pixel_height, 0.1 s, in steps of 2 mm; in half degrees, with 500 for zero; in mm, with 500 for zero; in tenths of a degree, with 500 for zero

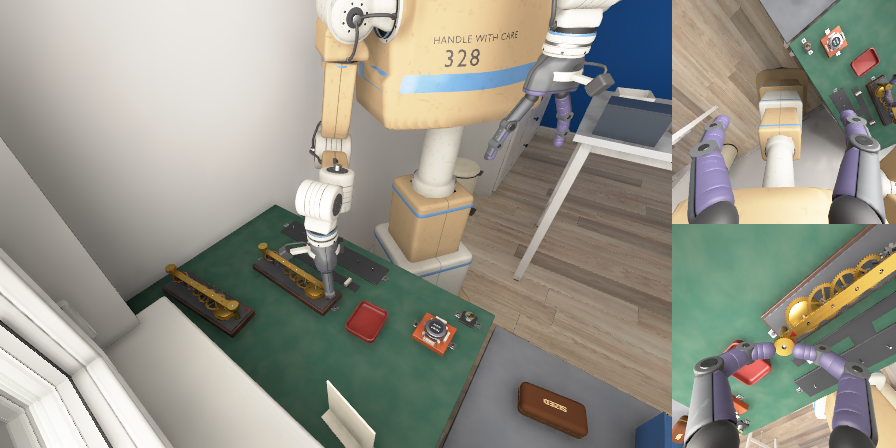R -34 552 447, 1 100 1, -18 -1 98, 17, tips 0 -17 130, 0 17 131. L 335 258 517, 0 100 0, -96 0 -30, 126, tips 0 75 146, 0 -74 147. Base. Camera 1448, -2 64 77, 100 2 0

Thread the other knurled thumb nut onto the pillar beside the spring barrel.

R325285448500520500485t500505497i500490496 L526145595 B500500500
